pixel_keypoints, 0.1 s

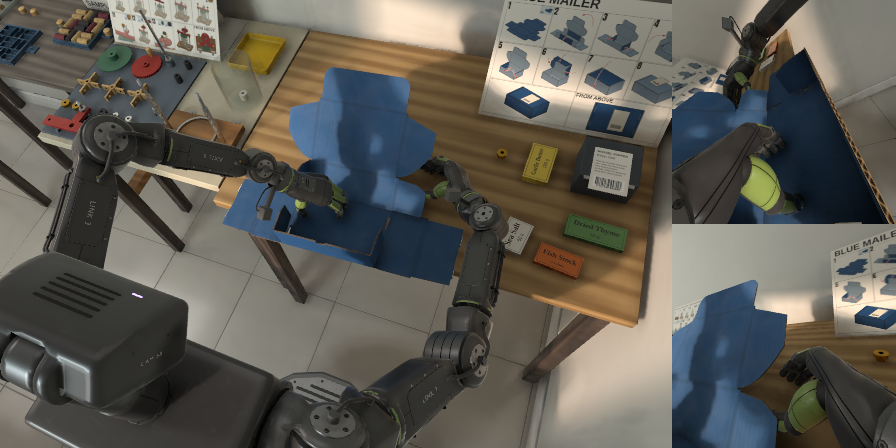R 208 -106 1119, -64 -1 77, 30 -93 23, 50, tips 15 14 124, 21 80 126, 4 79 125, -12 80 122, -28 82 109. L -35 -26 1137, 14 43 89, -99 2 14, 70, tips 15 -5 125, 21 -90 125, 4 -90 125, -13 -89 121, -28 -91 109. Base. Camera 1866, -14 -48 -87

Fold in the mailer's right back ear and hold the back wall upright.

R627431485578460477586419487t500500500i500500500m500499500r500500500l500500500 L478449508466486507504486509t500500500i499494500m500501501r500500500l500500500 B500500500
